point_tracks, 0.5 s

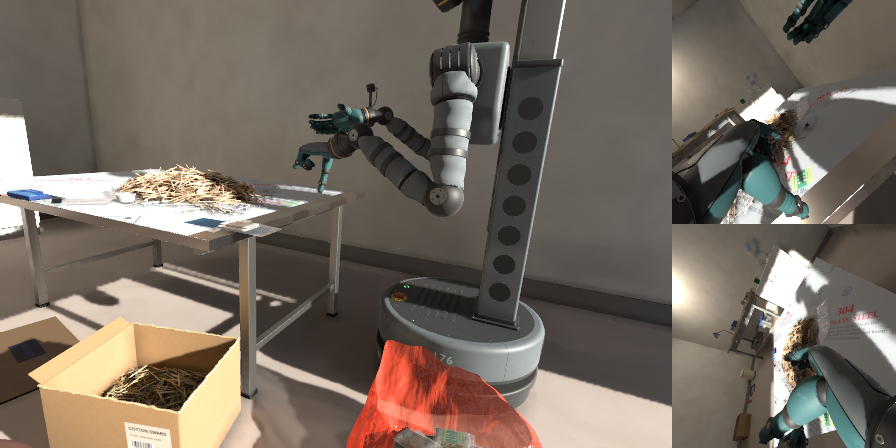R -33 -355 1121, -59 9 -80, -79 15 60, 96, tips 15 -12 123, 21 106 124, 4 106 125, -13 107 122, -28 104 102. L -81 -136 1007, -42 75 50, 65 64 -41, 70, tips 15 11 123, 15 -104 124, 6 -43 74, -10 -40 66, -21 -39 60. Camera 670, 5 -97 -24
0: (346.0, 117.4, 1.217)
1: (339.0, 105.4, 1.086)
2: (311.0, 117.6, 1.156)
3: (0.015, -0.012, 0.123)
4: (0.021, 0.106, 0.124)
5: (0.004, 0.106, 0.125)
6: (-0.013, 0.107, 0.122)
7: (-0.028, 0.104, 0.102)
10: (323.7, 139.1, 0.947)
11: (316.6, 185.0, 0.989)
12: (297.1, 166.7, 1.026)
13: (0.015, 0.011, 0.123)
14: (0.015, -0.104, 0.124)
15: (0.006, -0.043, 0.074)
16: (-0.010, -0.040, 0.066)
17: (-0.021, -0.039, 0.060)

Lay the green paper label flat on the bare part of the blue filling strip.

0: (346.0, 117.3, 1.217)
1: (339.0, 105.3, 1.086)
2: (311.0, 117.5, 1.156)
10: (322.4, 145.4, 0.941)
11: (315.5, 191.4, 0.983)
12: (295.8, 172.8, 1.020)
13: (0.015, 0.012, 0.123)
15: (0.006, -0.043, 0.075)
